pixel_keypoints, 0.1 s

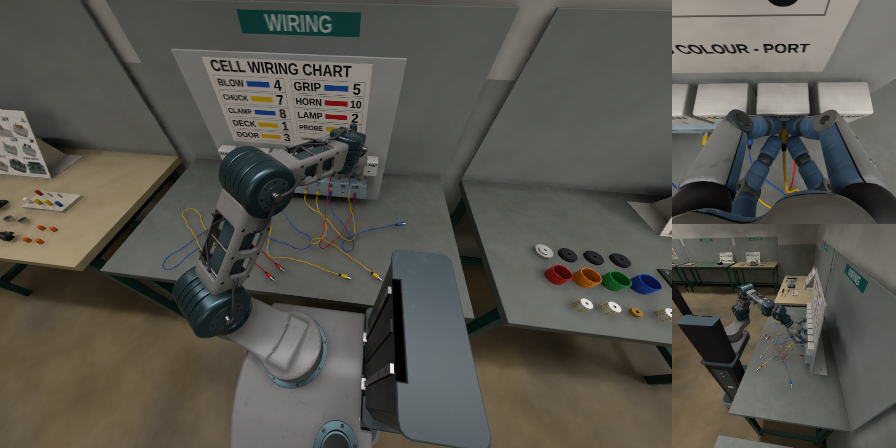R 54 -202 829, 8 0 100, 62 78 -5, 15, tips 0 -17 157, 16 0 156, 0 17 156, -17 0 157. Base. Head -83 52. Camera 736, 0 -62 -78

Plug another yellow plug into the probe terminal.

R513403499510410500518425499t500493500i508500501m500507501r491500501 B500500500
